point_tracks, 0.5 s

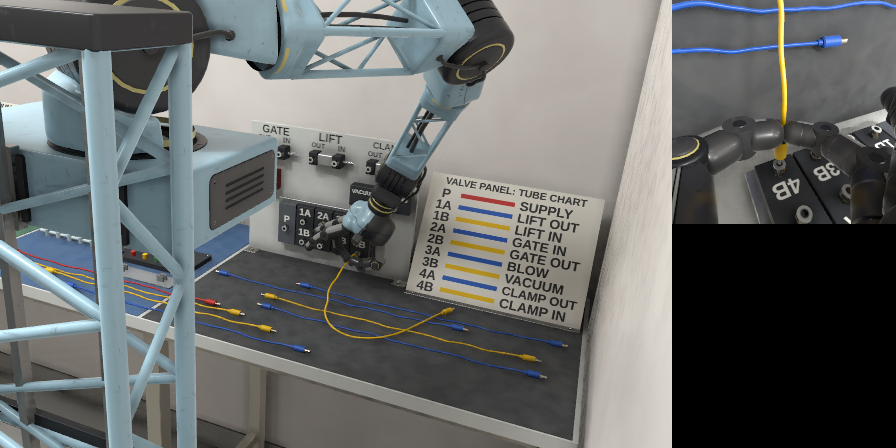R 30 88 1533, -38 70 60, -81 -57 16, 0, tips 0 -12 158, 30 94 176, 0 8 162, -30 106 171. Camera 1528, 6 -94 -34
0: (368.0, 224.7, 1.460)
1: (350.9, 262.3, 1.531)
2: (344.1, 257.5, 1.534)
3: (0.000, -0.012, 0.158)
4: (0.030, 0.094, 0.176)
5: (0.000, 0.008, 0.162)
6: (-0.030, 0.106, 0.171)

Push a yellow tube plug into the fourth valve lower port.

0: (369.2, 223.9, 1.466)
1: (352.2, 261.4, 1.537)
2: (345.4, 256.6, 1.540)
3: (0.000, -0.004, 0.154)
5: (0.000, -0.007, 0.153)
6: (-0.030, 0.100, 0.173)
